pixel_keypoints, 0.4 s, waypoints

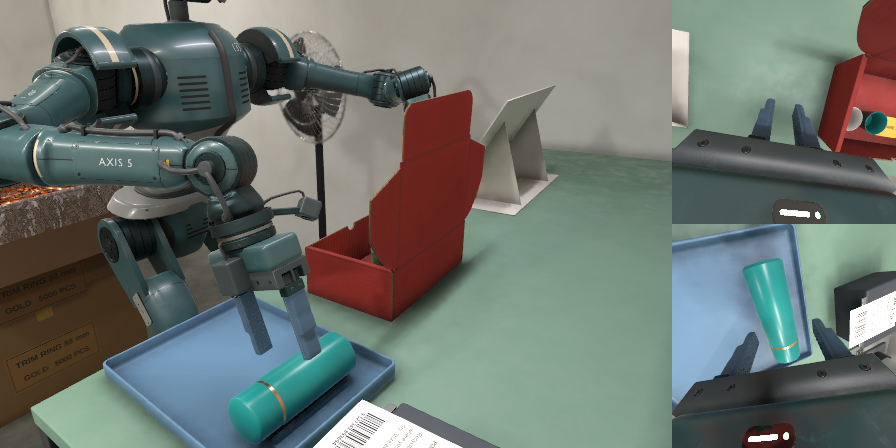R -58 134 545, 30 94 13, 70 -12 -70, 76. L 219 -89 1021, 30 94 12, -63 30 -72, 26. Base. Camera 401, -3 -94 -35

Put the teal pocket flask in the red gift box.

R426589528434727526488739530 L586353500 B500500500
